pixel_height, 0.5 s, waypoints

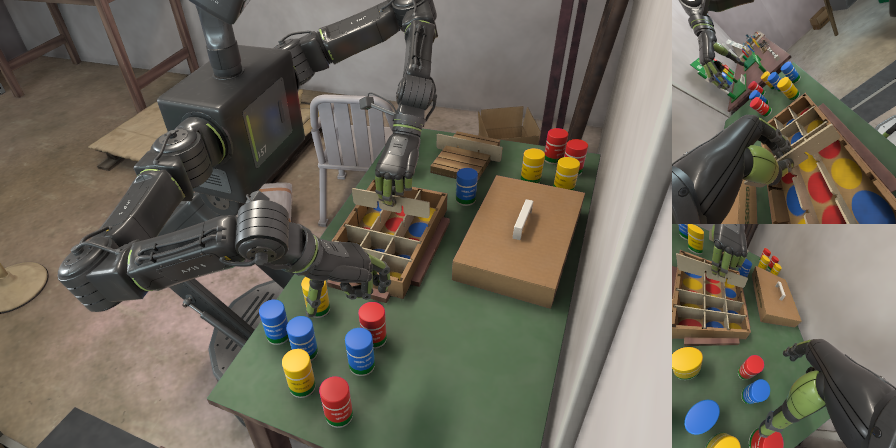R -51 639 576, 0 100 0, 92 0 40, 96, tips 15 -12 123, 24 105 124, 6 106 125, -10 40 67, -22 39 60. L 41 717 915, -3 100 -6, 44 7 90, 0, tips 15 -40 124, 23 -53 125, 6 -53 124, -10 -42 56, -22 -42 51. Base. Camera 821, -7 65 76, 99 10 0

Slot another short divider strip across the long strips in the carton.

R345295182500500500500t500500500i499500500m500500500r500500500l500500500 L390201091498501502500t501484493i498507497m500508496r500500500l501501500 B500500500
